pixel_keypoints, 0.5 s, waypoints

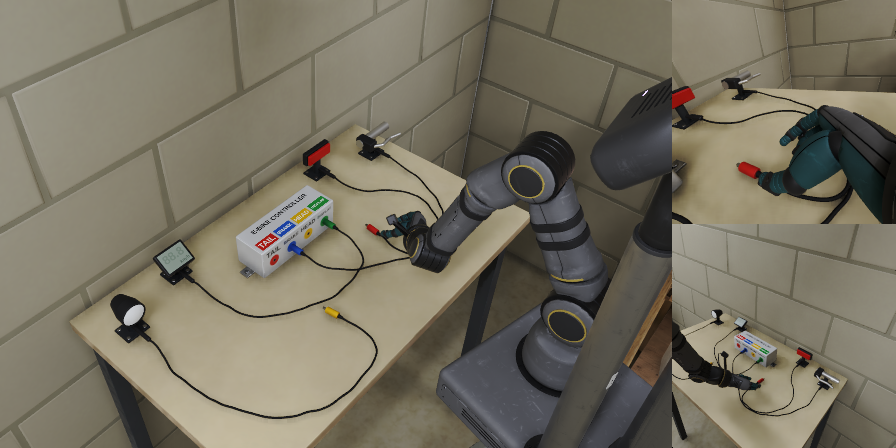R 122 5 1471, -61 9 78, 64 -53 56, 25, tips 13 13 104, 12 65 105, 5 36 62. Base. Camera 1067, 1 -72 -69

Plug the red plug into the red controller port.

R574504521534512527544502521t500507500i500492500m500500500 B500500500
